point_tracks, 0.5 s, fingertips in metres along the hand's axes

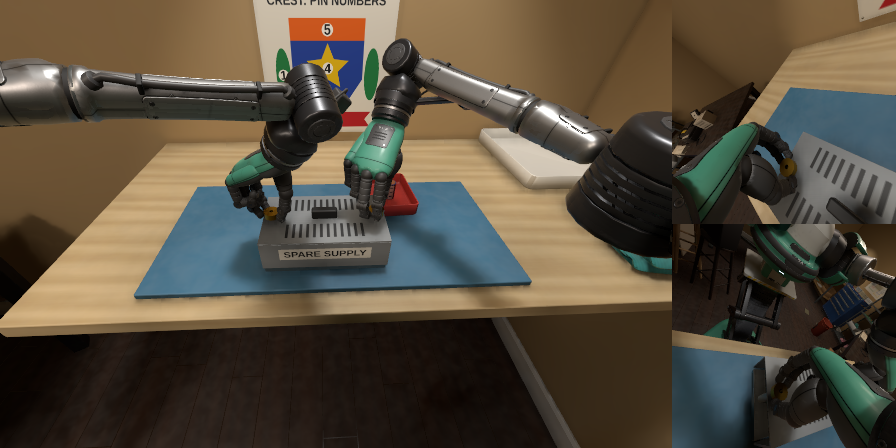R 70 -29 484, -1 76 65, -48 57 -67, 22, tips 15 28 124, 24 64 125, 6 64 126, -10 40 66, -21 39 59. L -111 -22 478, 0 76 65, 89 30 -35, 23, tips 15 -26 124, 24 -64 125, 7 -64 125, -10 -40 66, -22 -39 60. Base. Head -3 33. Camera 393, 1 -76 -65
0: (384.2, 139.2, 0.406)
1: (380.2, 199.8, 0.498)
2: (370.9, 212.5, 0.470)
3 thumb: (0.015, 0.028, 0.124)
4 index: (0.024, 0.064, 0.125)
5 middle: (0.006, 0.064, 0.126)
6 ring: (-0.010, 0.040, 0.066)
7 little: (-0.021, 0.039, 0.059)
10: (256.9, 143.4, 0.400)
11: (279.8, 213.8, 0.471)
12: (259.6, 206.6, 0.486)
13 thumb: (0.015, -0.026, 0.124)
14 index: (0.024, -0.064, 0.125)
15 middle: (0.007, -0.064, 0.125)
16 ring: (-0.010, -0.040, 0.066)
17 little: (-0.022, -0.039, 0.060)
base: (0.000, 0.000, 0.000)
head: (-0.051, 0.568)

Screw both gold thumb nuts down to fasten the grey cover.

0: (384.4, 138.6, 0.407)
1: (378.9, 201.7, 0.493)
2: (373.6, 208.9, 0.477)
3 thumb: (0.016, 0.042, 0.121)
4 index: (0.022, 0.055, 0.123)
5 middle: (0.006, 0.057, 0.122)
6 ring: (-0.010, 0.040, 0.061)
7 little: (-0.020, 0.040, 0.056)
10: (257.3, 143.5, 0.400)
11: (275.5, 212.5, 0.473)
12: (264.0, 208.4, 0.482)
13 thumb: (0.017, -0.046, 0.119)
14 index: (0.023, -0.057, 0.123)
15 middle: (0.006, -0.057, 0.122)
16 ring: (-0.010, -0.040, 0.061)
17 little: (-0.021, -0.040, 0.056)
